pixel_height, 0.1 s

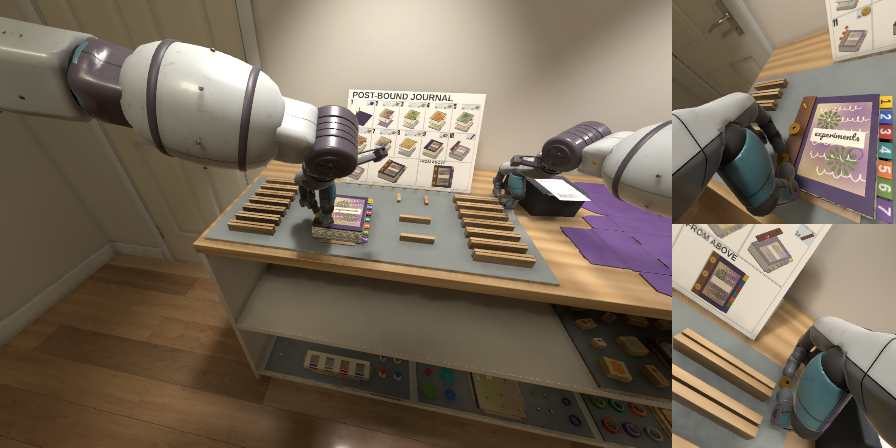R 496 405 639, 1 100 5, 14 -5 99, 7, tips 24 37 133, 27 75 135, 9 54 93. L -46 356 491, 0 100 1, 50 0 -86, 8, tips 28 -37 134, 28 -75 136, 9 -56 79. Base. Camera 413, 0 61 79, 100 0 0

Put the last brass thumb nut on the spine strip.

R499201007500500500497t500503500i499500500m500500500 L316217056500500500511t498508500i498489499m500501506 B500500500
